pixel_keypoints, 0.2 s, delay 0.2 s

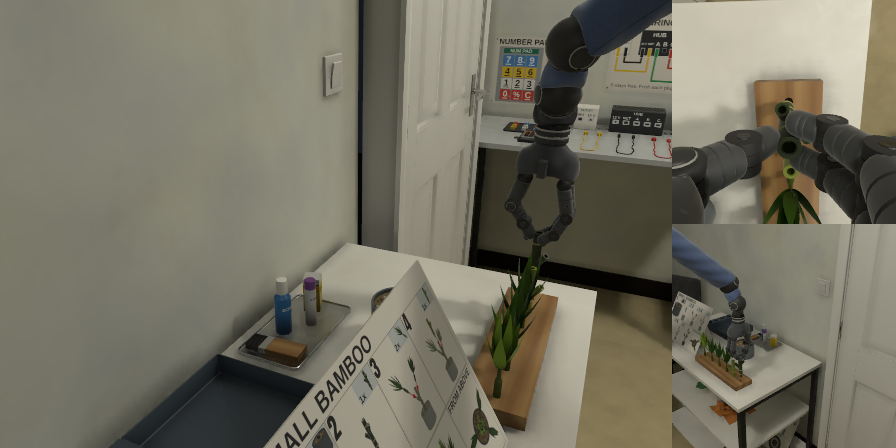R 391 14 1097, 0 92 39, 85 20 -48, 4, tips 0 -14 176, 15 10 177, -15 15 178. Base. Camera 613, -1 -92 -39

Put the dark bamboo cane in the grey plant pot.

R705406491691494490701497492t500507497i500496498m500493498 B500500500
